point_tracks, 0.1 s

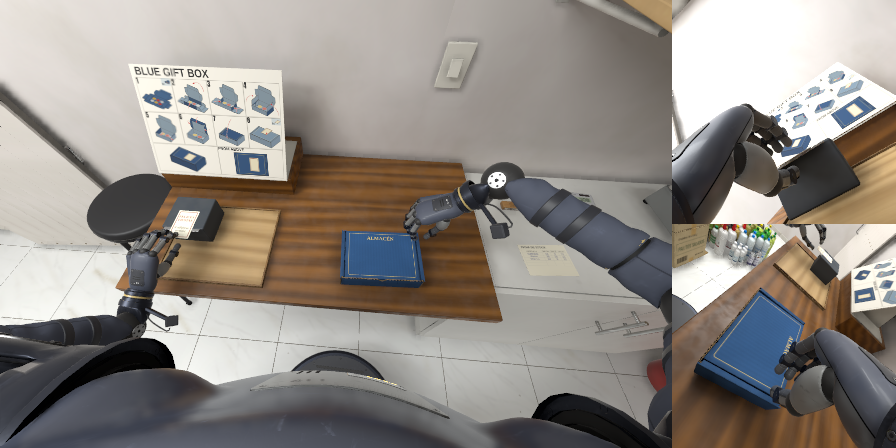R 221 29 657, 0 54 84, -100 -5 3, 15, tips 15 32 124, 21 61 125, 4 62 125, -13 62 122, -28 64 109. L -434 47 680, 16 -59 79, -7 79 60, 26, tips 15 -26 124, 21 -67 125, 4 -67 125, -12 -67 122, -28 -70 109. Base. Head 7 57. Camera 1545, 0 -54 -84
0: (435.7, 206.5, 0.557)
1: (426.9, 234.5, 0.657)
2: (413.5, 233.9, 0.658)
3: (0.015, 0.032, 0.124)
4: (0.021, 0.061, 0.125)
5: (0.004, 0.062, 0.125)
6: (-0.013, 0.062, 0.122)
7: (-0.028, 0.064, 0.109)
10: (138.7, 274.0, 0.585)
11: (175.8, 246.9, 0.694)
12: (170.4, 234.0, 0.666)
13: (0.015, -0.026, 0.124)
14: (0.021, -0.067, 0.125)
15: (0.004, -0.067, 0.125)
16: (-0.012, -0.067, 0.122)
17: (-0.028, -0.070, 0.109)
base: (0.000, 0.000, 0.000)
head: (0.115, 0.997)

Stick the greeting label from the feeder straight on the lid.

0: (435.7, 206.5, 0.557)
1: (426.8, 234.6, 0.657)
2: (413.6, 233.9, 0.658)
4: (0.021, 0.062, 0.125)
10: (141.3, 268.1, 0.592)
11: (177.6, 242.2, 0.701)
12: (172.2, 229.1, 0.673)
17: (-0.028, -0.069, 0.109)
head: (0.113, 0.995)
